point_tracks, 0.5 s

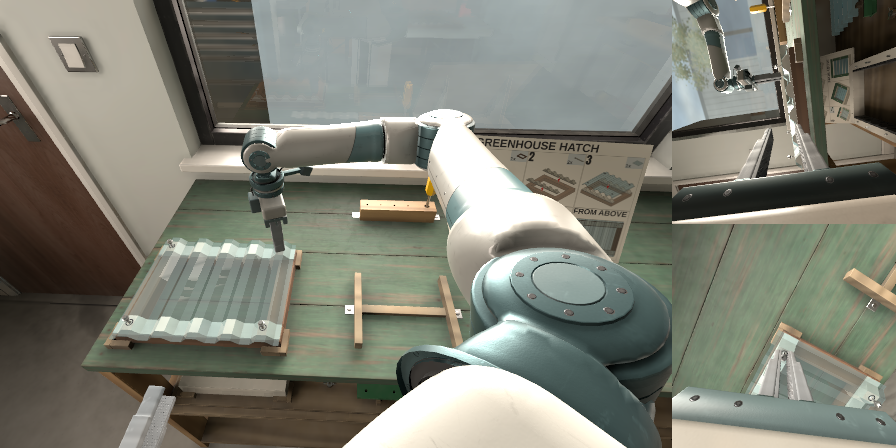R -141 49 768, 0 73 68, 30 65 -70, 11. L -295 295 523, 4 -70 71, 0 71 70, 40. Base. Head -45 44. Camera 644, 0 -72 -70
0: (271.0, 205.4, 0.686)
1: (276.7, 238.6, 0.778)
2: (278.8, 247.3, 0.757)
10: (121.0, 492.8, 0.437)
11: (166.0, 404.1, 0.544)
12: (151.8, 392.7, 0.502)
base: (0.000, 0.000, 0.000)
head: (-0.786, 0.768)

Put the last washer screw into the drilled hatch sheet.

0: (271.2, 205.4, 0.686)
1: (276.5, 236.9, 0.783)
2: (279.5, 249.2, 0.752)
10: (121.0, 492.5, 0.438)
11: (166.0, 404.0, 0.544)
12: (151.8, 392.5, 0.502)
